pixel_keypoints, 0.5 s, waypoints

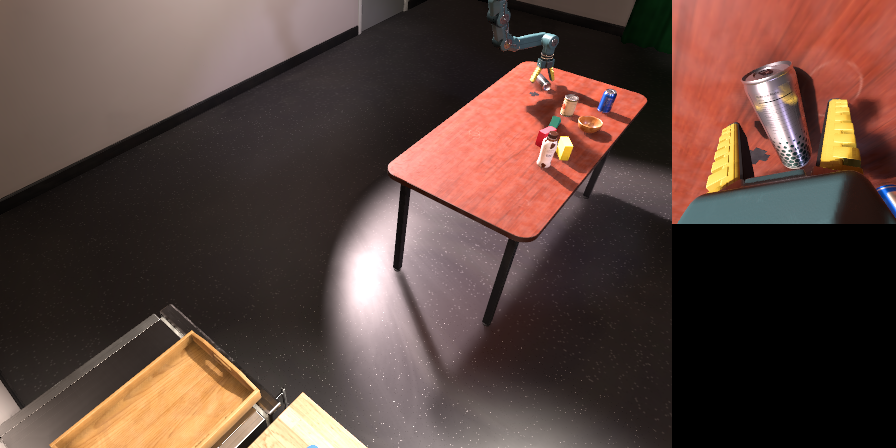R 1215 -841 2887, 4 81 59, 99 -11 9, 92. Base. Camera 1437, -2 -72 -69

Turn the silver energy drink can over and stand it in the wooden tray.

R701254524693287502711284502 B500500500
